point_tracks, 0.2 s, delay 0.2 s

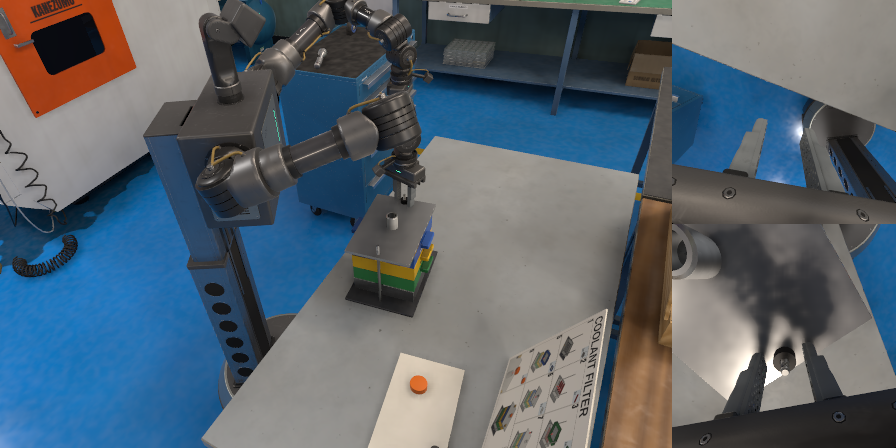R 195 -72 1360, 9 76 64, -68 -43 60, 38. L 219 -361 1591, 9 76 64, -36 62 -69, 35. Base. Camera 1041, -9 -76 -64
0: (403.4, 162.5, 1.284)
1: (411.1, 201.9, 1.343)
2: (395.6, 194.0, 1.378)
10: (400.2, 80.9, 1.514)
11: (398.1, 119.1, 1.572)
12: (402.5, 111.3, 1.610)
base: (0.000, 0.000, 0.000)

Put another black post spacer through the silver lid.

0: (404.4, 150.7, 1.257)
1: (412.3, 191.5, 1.317)
2: (396.4, 183.6, 1.351)
10: (400.3, 81.0, 1.514)
11: (398.1, 119.1, 1.571)
12: (402.6, 111.4, 1.610)
